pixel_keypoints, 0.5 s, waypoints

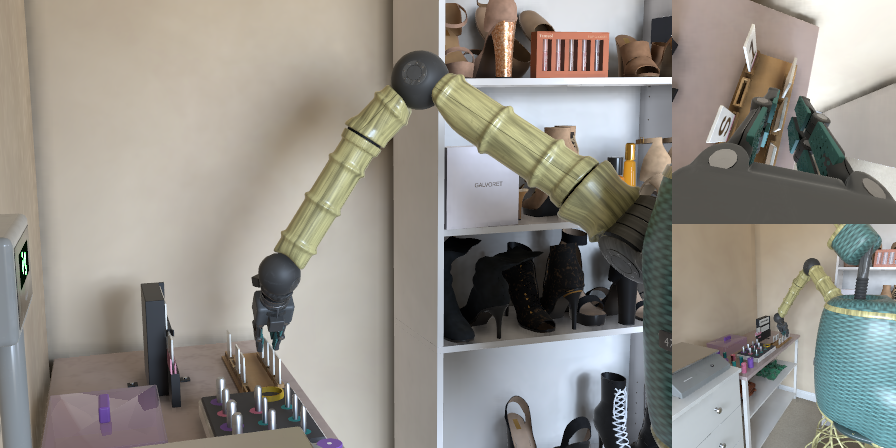R -155 255 1839, -17 66 73, 96 -5 27, 24. Base. Camera 605, -1 -99 -15

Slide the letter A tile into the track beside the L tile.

R437624502426671503435670500 B500500500
